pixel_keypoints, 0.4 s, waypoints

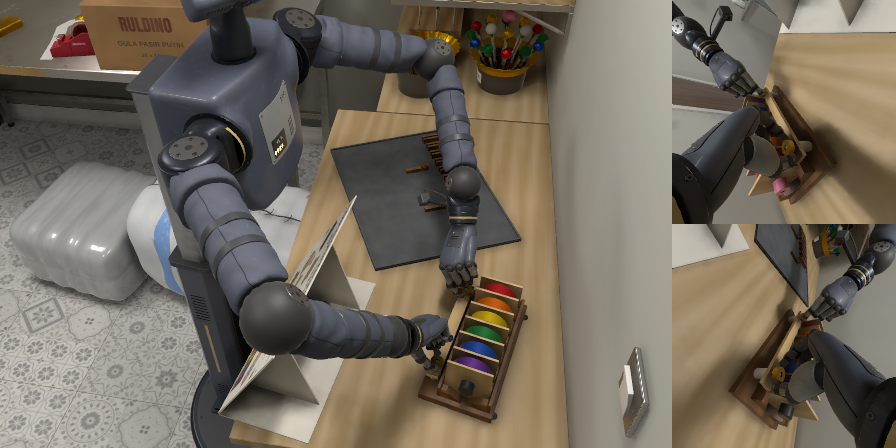R 193 261 1291, 47 72 52, 29 -68 68, 13, tips 14 25 124, 15 63 125, 7 44 64, -9 42 56, -22 42 51. L 277 133 1420, 40 80 44, 55 -60 58, 11, tips 15 -29 124, 15 -67 125, 7 -44 64, -10 -41 57, -22 -41 52. Base. Camera 1170, -4 -72 -69

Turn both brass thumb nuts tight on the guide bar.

R571652487598711496595686500t500498500i500505500m500500503r499499502l500500501 L605534492627583502625602496t500505500i500498500m500500504r500501502l501501502 B500500500
